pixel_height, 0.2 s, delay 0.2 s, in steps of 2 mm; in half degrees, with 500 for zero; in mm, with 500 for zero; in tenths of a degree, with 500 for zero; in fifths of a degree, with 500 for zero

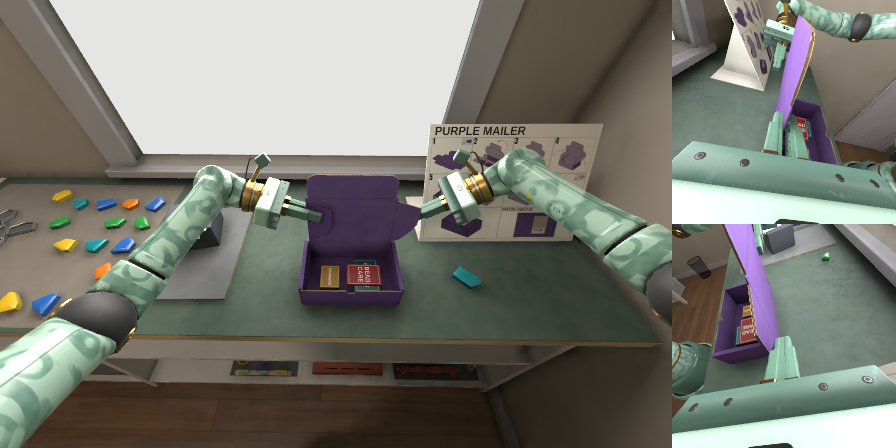R 186 409 422, -82 58 1, 3 1 100, 0. L -44 386 401, 95 31 -6, -4 -6 -100, 6. Base. Head 0 46. Camera 1338, 0 72 69, 100 0 0

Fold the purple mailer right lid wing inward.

R415221465500499500520 L315215475505500500494 B500500500
